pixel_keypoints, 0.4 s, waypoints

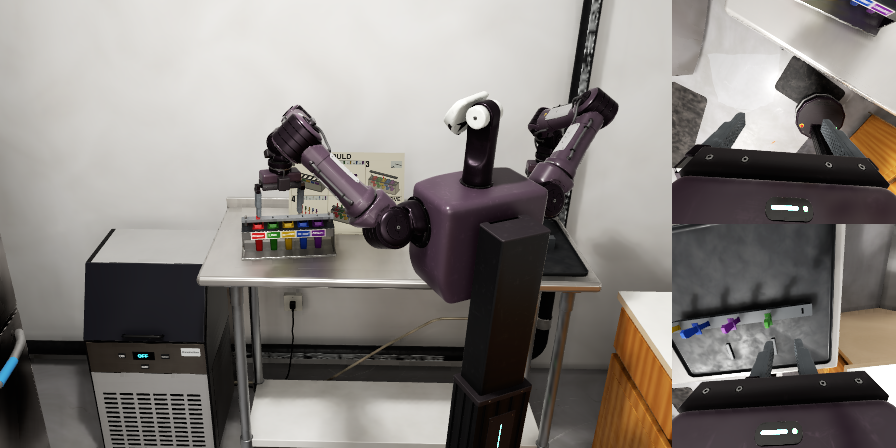R 681 -92 2237, -1 90 43, 100 4 -7, 29. L -162 -39 1923, -5 91 41, 93 -11 35, 110. Base. Camera 1067, 0 -91 -42

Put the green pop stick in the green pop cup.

R693426518681475518696476518 L445420500464475500421482500 B500500500
